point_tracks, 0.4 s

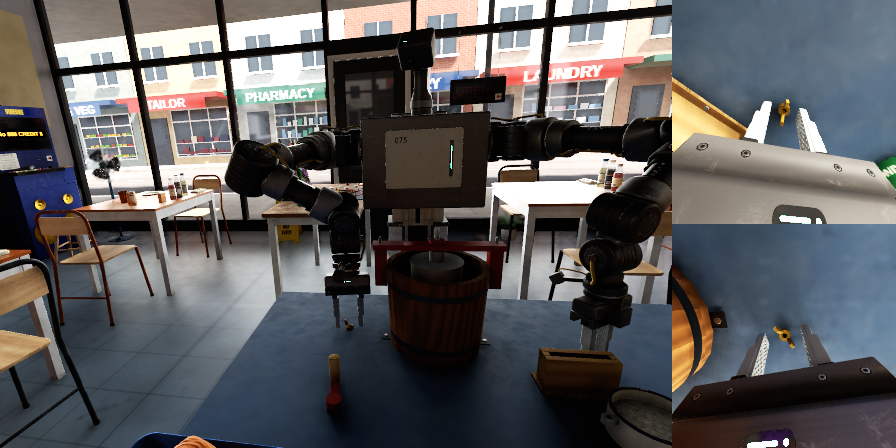R 33 245 855, 5 100 4, -100 5 1, 46. L 535 259 704, 6 96 26, 93 -15 35, 36. Base. Camera 482, -5 -96 -26
0: (345.9, 273.2, 0.850)
1: (361.3, 319.8, 0.854)
2: (335.1, 321.0, 0.855)
10: (601.9, 295.7, 0.672)
11: (602.2, 344.4, 0.713)
12: (584.2, 352.0, 0.694)
base: (0.000, 0.000, 0.000)

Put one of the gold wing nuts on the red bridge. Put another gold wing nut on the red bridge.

0: (346.0, 275.5, 0.851)
1: (352.4, 322.4, 0.857)
2: (344.3, 322.7, 0.857)
10: (601.4, 298.2, 0.675)
11: (596.1, 349.2, 0.710)
12: (589.6, 351.9, 0.703)
